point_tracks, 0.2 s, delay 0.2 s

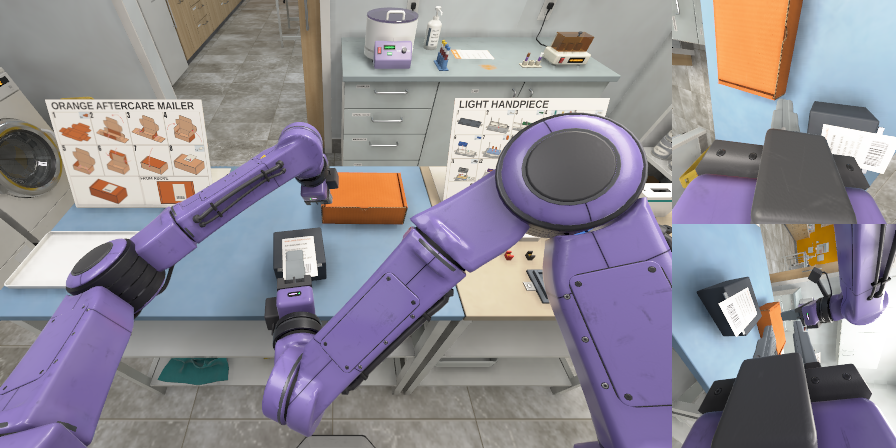R -69 72 508, -14 -58 81, -3 -81 -58, 28. L -25 -61 703, 18 33 93, -2 94 -33, 0. Base. Head 0 49. Camera 630, 0 -66 -75
0: (297.6, 322.8, 0.411)
1: (296.6, 273.9, 0.522)
2: (293.5, 253.9, 0.494)
10: (312.0, 173.4, 0.592)
11: (324.7, 201.5, 0.700)
12: (325.0, 193.9, 0.707)
base: (0.000, 0.000, 0.000)
head: (0.001, 0.850)

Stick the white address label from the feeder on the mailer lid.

0: (298.0, 319.8, 0.416)
1: (297.0, 272.2, 0.527)
2: (294.0, 252.3, 0.499)
10: (312.2, 173.0, 0.598)
11: (324.8, 201.2, 0.705)
12: (325.0, 193.7, 0.712)
base: (0.001, 0.000, 0.000)
